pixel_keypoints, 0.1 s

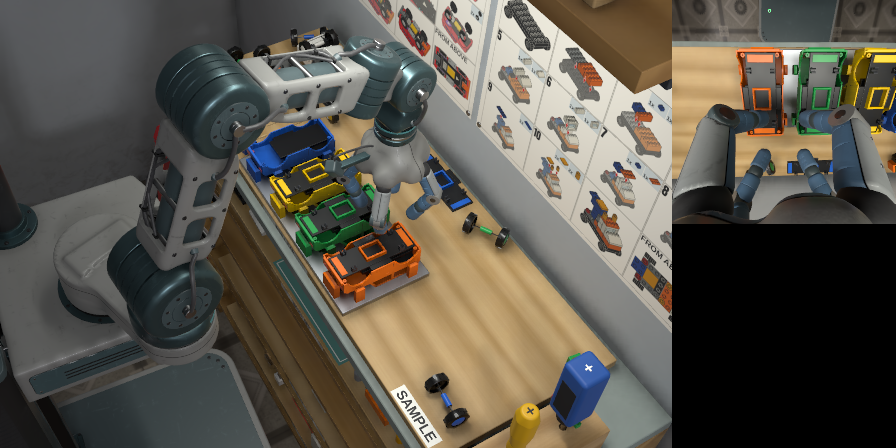R 78 -30 1313, -2 61 79, 27 -76 59, 60, tips 0 -40 157, 40 0 157, 0 40 157, -39 0 157. Base. Camera 1135, 0 -63 -78

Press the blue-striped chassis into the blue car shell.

R572353527558457529570403525i500500500m500500500r500500500 B500500500
